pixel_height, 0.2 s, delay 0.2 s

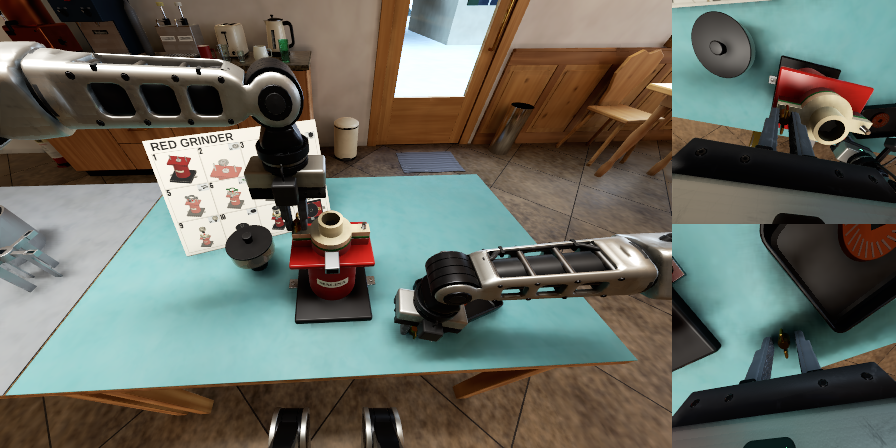R 164 491 169, 0 100 0, 99 1 -17, 30. L -71 288 285, 0 100 0, 100 0 4, 15. Base. Head 0 46. Camera 507, 0 72 70, 100 0 0

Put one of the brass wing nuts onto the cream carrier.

R413329016500500500476 L296222218500500500510 B500500500
